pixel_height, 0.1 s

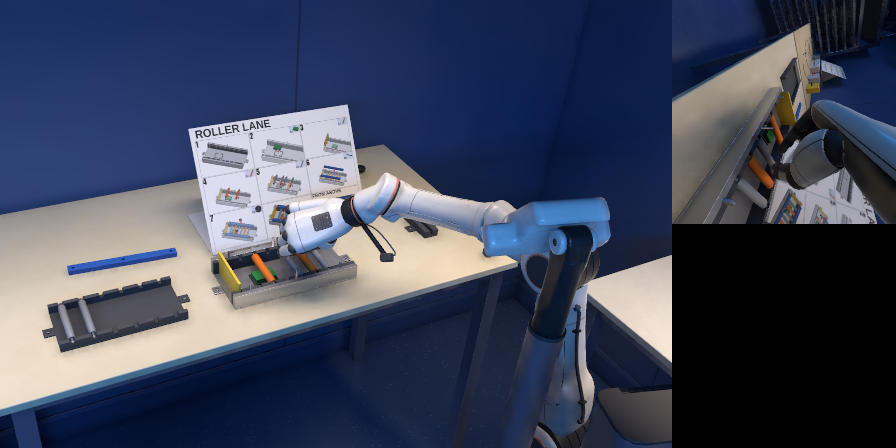R -30 988 1381, -32 75 57, -90 -4 -44, 11, tips 20 42 178, 22 85 178, 10 63 90, -14 61 80, -32 59 73. Base. Camera 1054, 4 55 84, 100 -7 0

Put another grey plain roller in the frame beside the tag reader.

R288242098498500501498t500503499i500500500m500500503r500496504l500500504 B500500500
